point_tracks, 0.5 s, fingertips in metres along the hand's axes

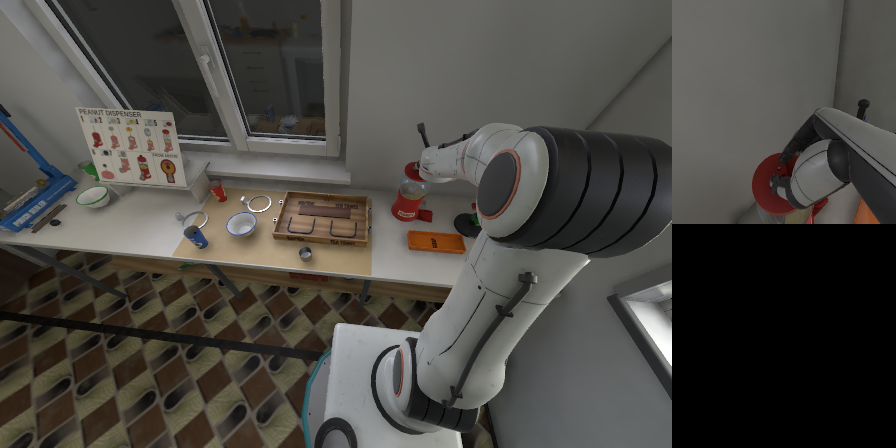R 331 -222 856, -21 -4 98, 94 -27 19, 8, tips 22 45 176, 22 85 178, 9 64 89, -14 61 80, -31 59 73. Base. Camera 1589, 0 -62 -79
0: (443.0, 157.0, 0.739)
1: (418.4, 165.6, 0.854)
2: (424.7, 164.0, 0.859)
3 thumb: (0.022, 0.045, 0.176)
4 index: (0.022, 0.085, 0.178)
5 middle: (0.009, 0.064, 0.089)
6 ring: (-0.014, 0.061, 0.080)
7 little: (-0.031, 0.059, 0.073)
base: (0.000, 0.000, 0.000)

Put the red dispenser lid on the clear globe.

0: (441.4, 160.7, 0.750)
1: (418.2, 168.5, 0.866)
2: (422.7, 167.4, 0.870)
3 thumb: (0.022, 0.046, 0.175)
4 index: (0.022, 0.084, 0.177)
6 ring: (-0.015, 0.060, 0.080)
7 little: (-0.030, 0.059, 0.073)
